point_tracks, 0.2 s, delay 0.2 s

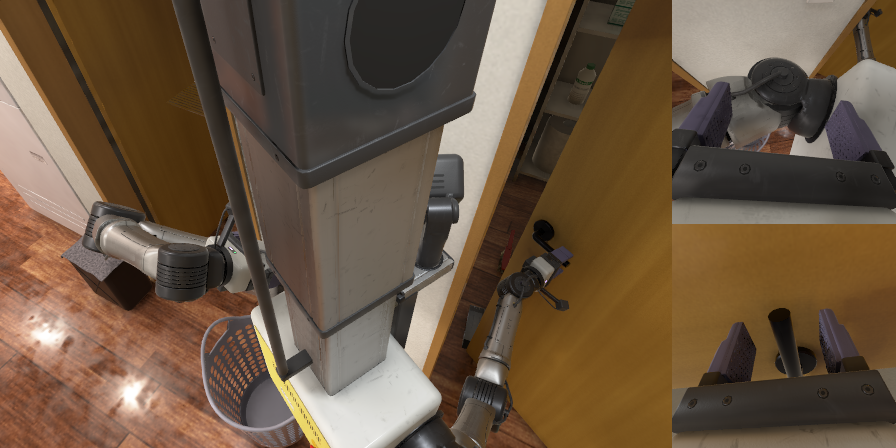R 630 105 1230, 86 -40 33, 1 65 76, 64. L -132 61 798, 57 -6 82, 71 54 -46, 94. Base. Camera 1957, -1 -65 -76
0: (528.3, 278.8, 1.191)
1: (564.5, 251.2, 1.199)
2: (553.3, 268.8, 1.262)
10: (209.7, 265.4, 0.699)
11: (283.0, 275.0, 0.772)
12: (243.5, 239.1, 0.824)
base: (0.000, 0.000, 0.000)

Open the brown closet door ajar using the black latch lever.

0: (516.9, 303.7, 1.142)
1: (556.7, 271.5, 1.138)
2: (541.7, 294.6, 1.224)
10: (209.6, 265.6, 0.699)
11: (282.9, 275.2, 0.771)
12: (243.4, 239.3, 0.823)
